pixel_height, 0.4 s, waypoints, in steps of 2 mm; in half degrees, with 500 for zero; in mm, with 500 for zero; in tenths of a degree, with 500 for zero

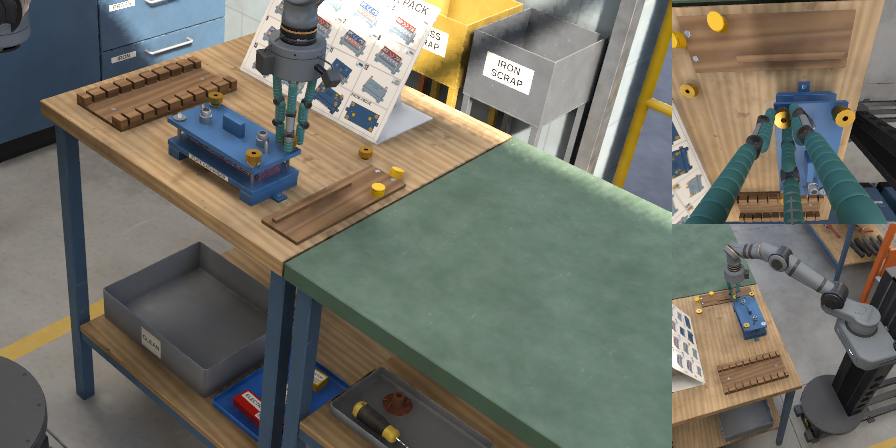R -1 853 1504, 0 100 0, -3 0 -100, 26. Base. Camera 1812, 6 57 82, 100 -10 0

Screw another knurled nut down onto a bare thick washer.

R289137480500419500510 B500500500
